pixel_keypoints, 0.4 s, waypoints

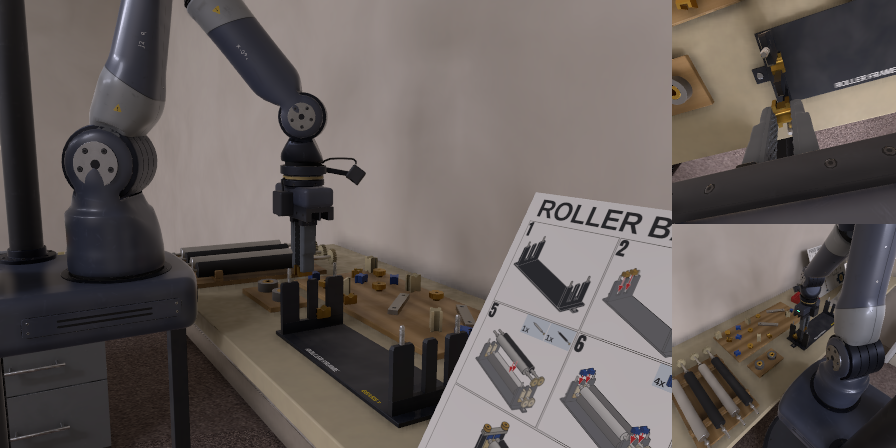R -51 60 944, -1 99 16, 49 15 -86, 16. Base. Camera 337, 0 -99 -17

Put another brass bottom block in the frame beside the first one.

R466446499462557497470563504 B500500500
